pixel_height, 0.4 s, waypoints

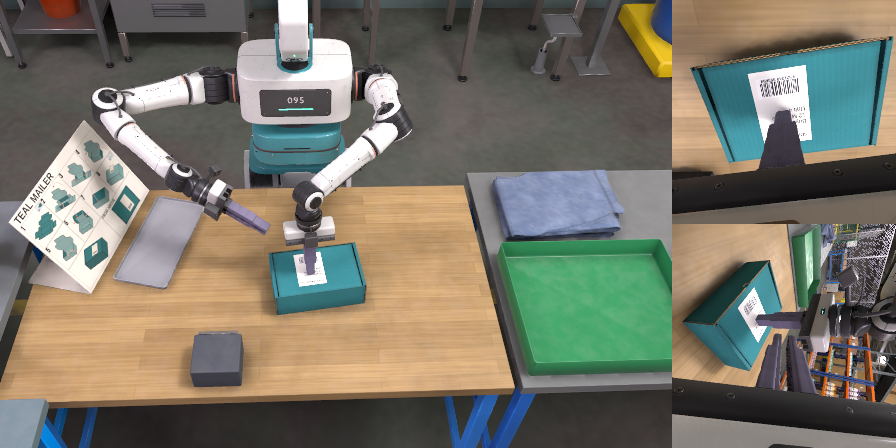R -163 1286 1156, 87 38 -33, 29 -92 -28, 8. L -39 1399 1107, 2 100 -10, 98 0 18, 0. Base. Camera 1491, 2 74 67, 100 -2 0

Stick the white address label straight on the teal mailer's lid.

R245219251502498503501 L307257096500500500501 B500500500
